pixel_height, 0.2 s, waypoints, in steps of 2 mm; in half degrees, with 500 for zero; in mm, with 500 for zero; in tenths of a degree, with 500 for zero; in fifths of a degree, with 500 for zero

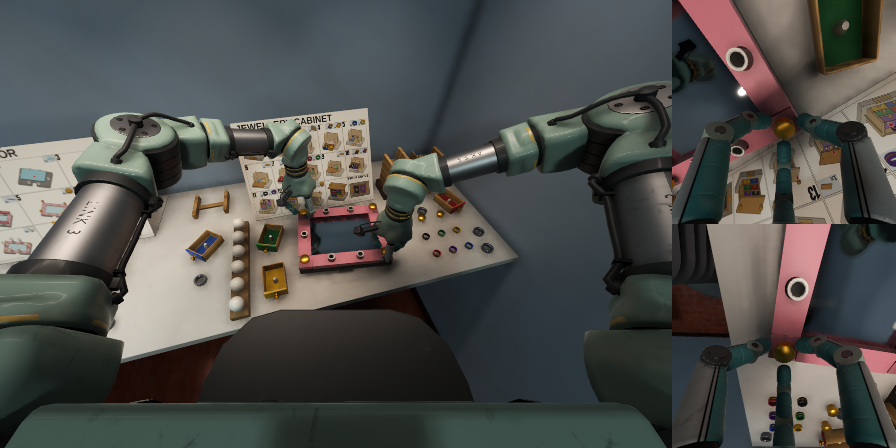R 138 517 338, 0 100 1, 24 -1 97, 34, tips 0 -25 146, 22 12 146, -22 13 147. L -103 517 486, 0 100 0, -99 0 -12, 34, tips 0 25 146, 22 -12 146, -22 -13 147. Base. Head 0 50. Camera 1377, 0 77 64, 100 0 0

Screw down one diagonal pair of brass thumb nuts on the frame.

R386249430499428500498t500502500i499500500m502499499 L302210430499428500499t500498500i499501500m501501500 B500500500 E499500
